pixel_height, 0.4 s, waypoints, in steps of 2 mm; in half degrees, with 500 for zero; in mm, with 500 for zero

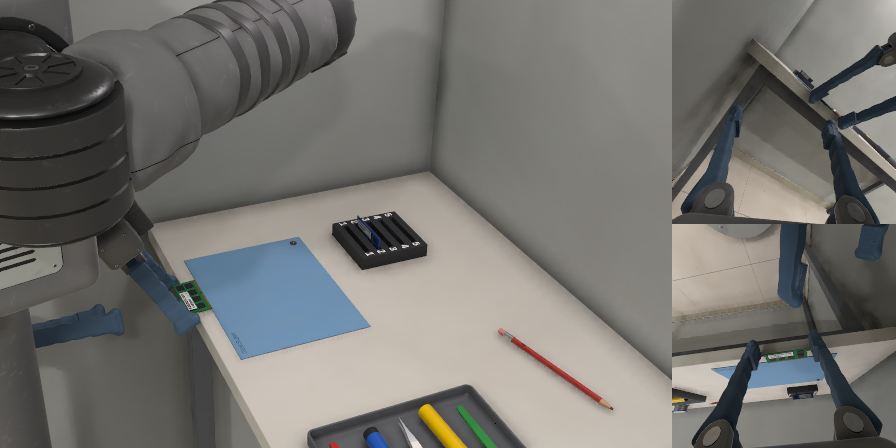R -186 692 974, 45 87 21, -44 1 90, 77. L -285 753 1014, 90 1 43, 37 -51 -77, 124. Camera 1495, 2 51 86, 100 -3 0

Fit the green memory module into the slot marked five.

R172300402500500500483
